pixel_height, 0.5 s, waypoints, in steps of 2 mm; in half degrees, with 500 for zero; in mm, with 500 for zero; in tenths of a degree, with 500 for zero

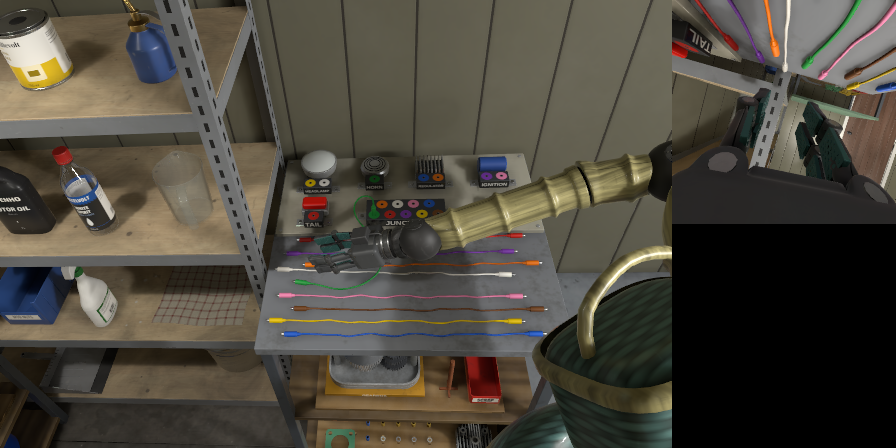R -110 925 767, -91 36 19, -20 1 -98, 45. Base. Camera 1845, -6 73 68, 100 9 0

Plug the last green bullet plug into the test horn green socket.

R315269437502506507500
